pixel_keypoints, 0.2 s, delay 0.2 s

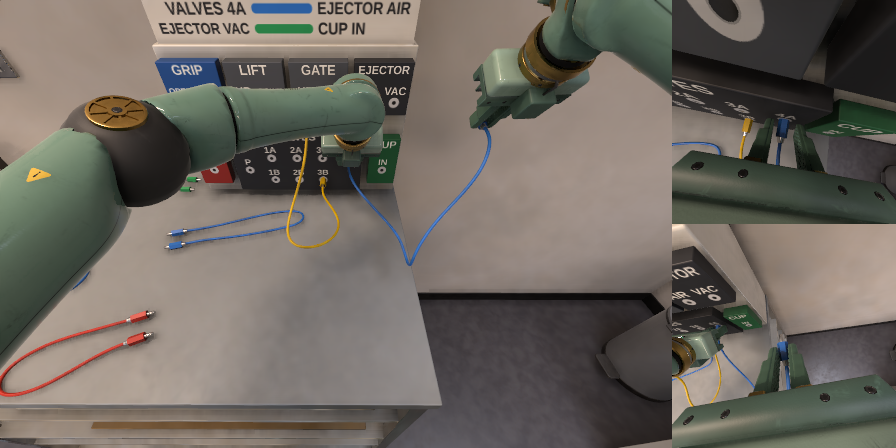R 234 -166 441, -4 15 99, 100 -6 5, 13. L 29 -143 619, 0 14 99, 100 1 0, 28. Base. Head 0 46. Camera 1287, 0 -69 -72

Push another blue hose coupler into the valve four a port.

R690259506630341506642339504 L516351433524393446501393446 B500500500 E500500
